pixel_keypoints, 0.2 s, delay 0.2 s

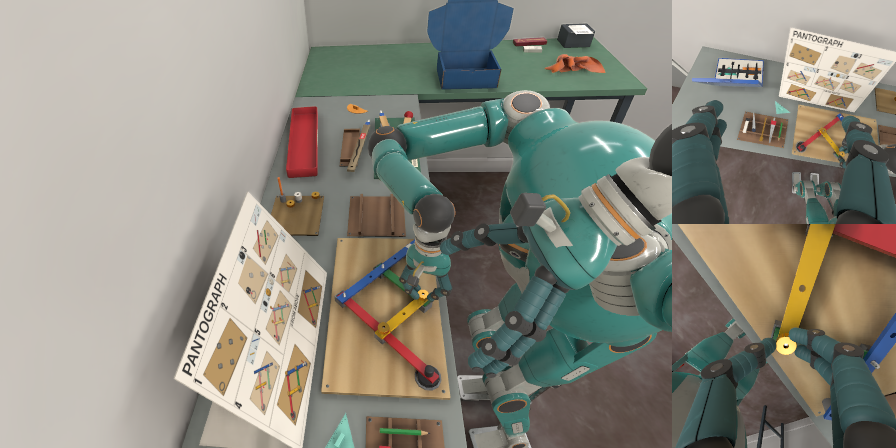R 194 152 923, 6 73 68, -86 -31 41, 16, tips 0 -17 145, 12 13 145, -12 19 147. L 144 79 453, -63 56 53, -6 -72 69, 126, tips 0 75 145, 12 -74 147, -12 -74 147. Base. Camera 809, -6 -73 -68

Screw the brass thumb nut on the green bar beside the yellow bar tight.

R591546502595606500578596503t500499500i500503500m500499499 L733516500 B500500500
